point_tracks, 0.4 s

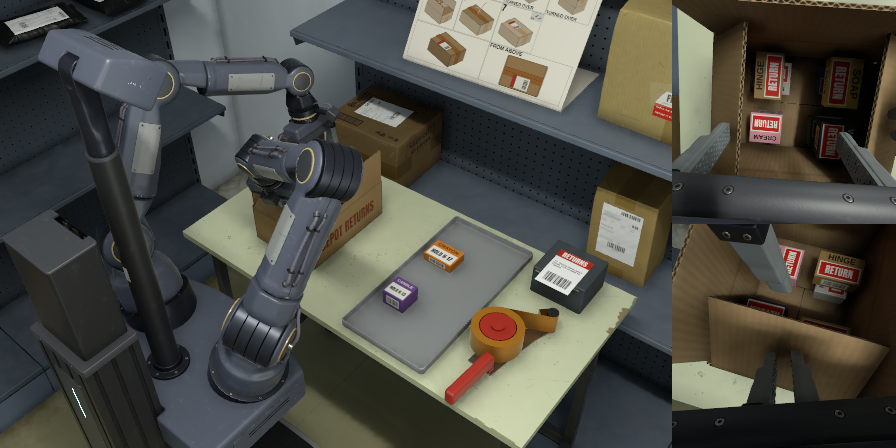R -111 -49 1700, 21 39 90, 93 20 -31, 14. L -43 -146 1766, 21 79 58, -66 55 -51, 110. Base. Camera 1218, -5 -75 -66
0: (270.9, 177.9, 1.592)
1: (279.3, 199.9, 1.705)
2: (293.0, 202.8, 1.695)
10: (304.8, 116.7, 1.697)
11: (297.8, 175.3, 1.733)
12: (334.7, 147.3, 1.800)
base: (0.000, 0.000, 0.000)

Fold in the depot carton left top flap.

0: (275.2, 185.7, 1.616)
1: (283.2, 206.7, 1.729)
2: (296.8, 209.5, 1.719)
10: (301.0, 129.5, 1.706)
11: (292.7, 187.7, 1.738)
12: (329.9, 160.8, 1.808)
